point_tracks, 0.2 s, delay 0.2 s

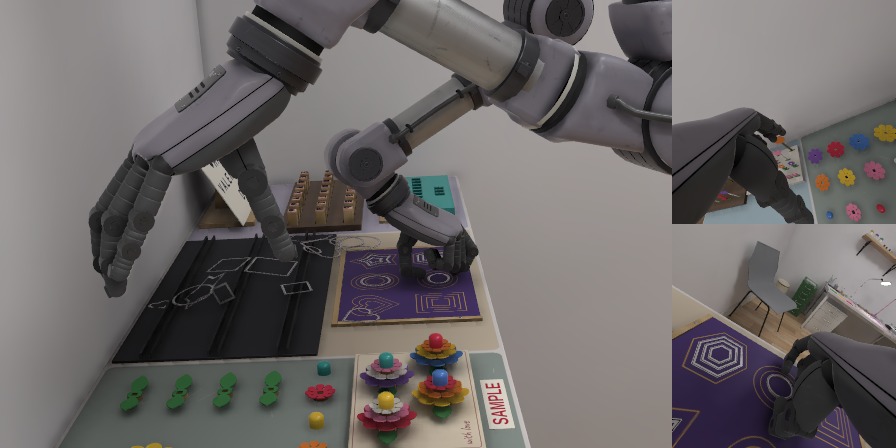R 146 78 1390, 9 92 37, 99 -5 -12, 19, tips 15 23 108, 23 70 110, 5 43 74, -11 40 66, -27 38 59. L -94 23 678, 7 95 30, 97 -13 19, 96, tips 15 12 123, 26 -105 124, 5 -106 125, -16 -106 122, -40 -102 103. Base. Camera 500, -7 -95 -30
0: (432.6, 199.6, 1.345)
1: (423.6, 278.3, 1.392)
2: (450.9, 277.2, 1.387)
3: (0.015, 0.023, 0.108)
4: (0.023, 0.070, 0.110)
5: (0.005, 0.043, 0.074)
6: (-0.011, 0.040, 0.066)
7: (-0.027, 0.038, 0.059)
10: (180.6, 84.6, 0.642)
11: (281.7, 244.4, 0.689)
12: (115.8, 266.8, 0.667)
13: (0.015, 0.012, 0.123)
14: (0.026, -0.105, 0.124)
15: (0.005, -0.106, 0.125)
16: (-0.016, -0.106, 0.122)
17: (-0.040, -0.102, 0.103)
base: (0.000, 0.000, 0.000)

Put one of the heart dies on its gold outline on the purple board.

0: (424.4, 183.0, 1.332)
1: (418.3, 263.9, 1.376)
2: (442.4, 264.7, 1.364)
3: (0.015, 0.026, 0.108)
4: (0.023, 0.066, 0.110)
10: (180.7, 84.6, 0.642)
11: (281.8, 244.3, 0.689)
12: (115.9, 266.7, 0.667)
